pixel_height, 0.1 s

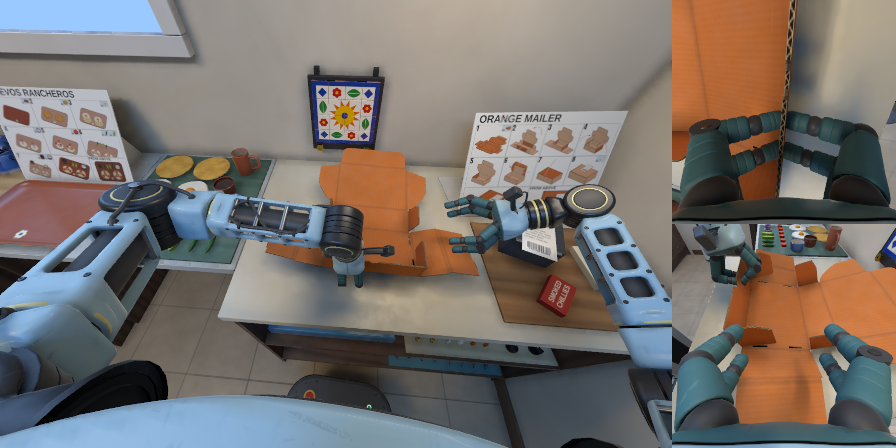R 278 435 331, -85 50 17, 16 -7 98, 83, tips 19 -50 131, 19 50 131, -19 50 131, -19 -50 131. L 39 514 271, 14 96 23, -4 24 -97, 0, tips 19 6 106, 19 -6 107, -19 -8 110, -19 4 107. Base. Head 8 52. Camera 578, 0 79 61, 100 0 0

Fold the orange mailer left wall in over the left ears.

R453226142500500500501t500500500i500501500m500500500r500500500 L343268041513503497500t500487488i500517484m500519480r500485486 B500500500 E499500
